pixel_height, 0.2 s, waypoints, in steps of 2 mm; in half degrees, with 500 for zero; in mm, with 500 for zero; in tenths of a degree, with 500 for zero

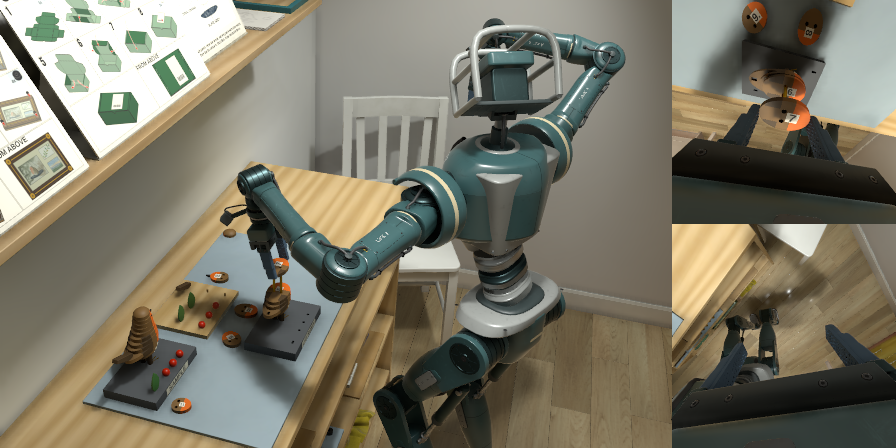R 432 791 1912, 0 100 0, 74 0 68, 110. L -112 943 1339, 21 98 -6, 29 -1 96, 66. Base. Camera 1979, 1 53 85, 100 -2 0

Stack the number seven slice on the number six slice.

R484105594 L277266514499501501490 B500500500
